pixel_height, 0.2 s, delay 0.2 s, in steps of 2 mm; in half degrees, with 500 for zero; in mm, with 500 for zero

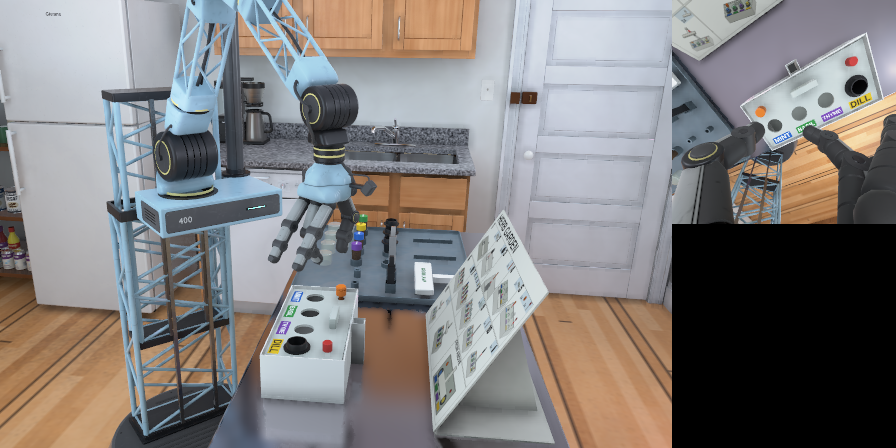R -9 408 1084, 1 100 0, -63 1 -78, 51, tips 0 -38 176, 30 125 157, 0 36 178, -30 125 157. Camera 1538, 0 31 95, 100 -1 0

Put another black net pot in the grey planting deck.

R345224573500487501501t500500500i500500500m500500500r500500500
